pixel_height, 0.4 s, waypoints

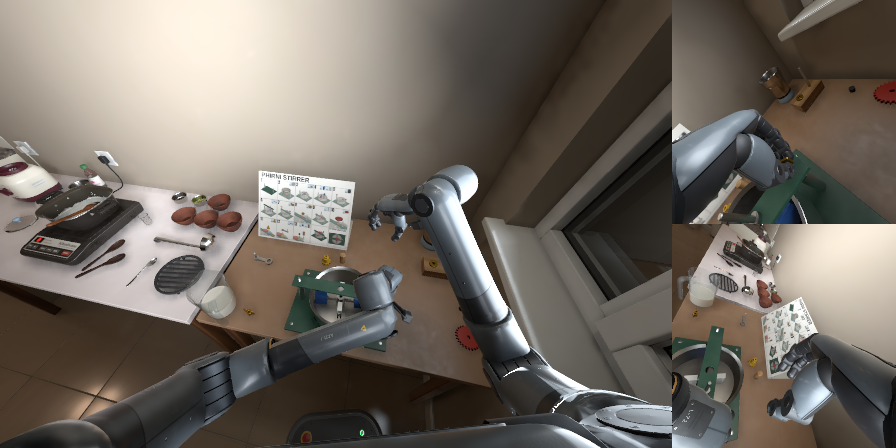R 134 450 412, 0 100 1, -70 -1 72, 44, tips 17 16 124, 26 77 125, 6 77 125, -13 40 67. L 158 636 325, 3 100 5, -56 6 -82, 4, tips 17 -35 123, 24 -52 123, 6 -59 124, -14 -43 56. Base. Head -4 46. Camera 799, 0 72 70, 100 0 0

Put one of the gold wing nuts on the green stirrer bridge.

R384229349500500500501t500500500i500500500r500500500 L385292160500500500496t500494498i500500500m500505498r500500500 B500500500
